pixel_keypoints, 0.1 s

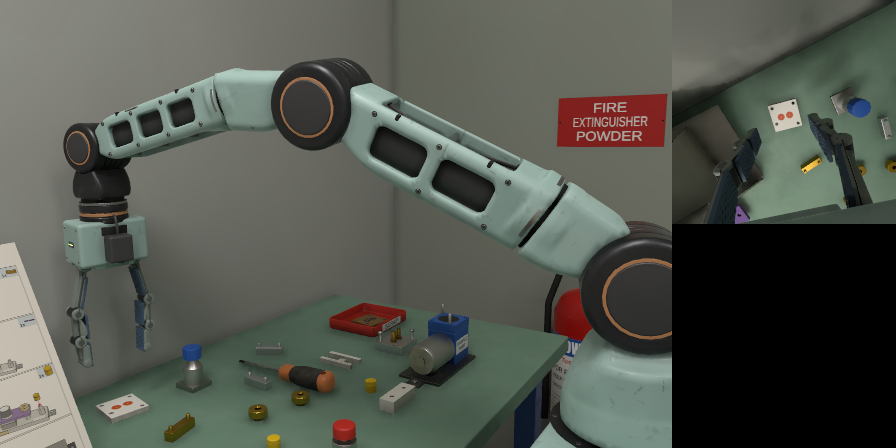R -317 172 856, 2 99 17, 73 -13 68, 72. Base. Camera 402, -2 -99 -16

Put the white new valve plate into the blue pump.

R275581503 B500500500
